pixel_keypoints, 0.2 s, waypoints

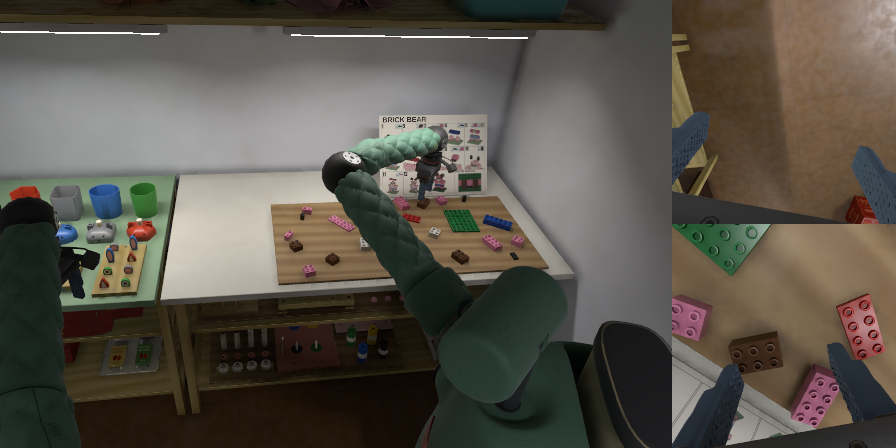R 315 -112 1887, -6 82 57, -49 48 -73, 66. L -516 168 999, -6 81 58, -18 56 -81, 110. Base. Camera 1071, 6 -81 -58

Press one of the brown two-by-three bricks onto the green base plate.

R593410518592446517582461518 L208559500203670500245598500 B500500500
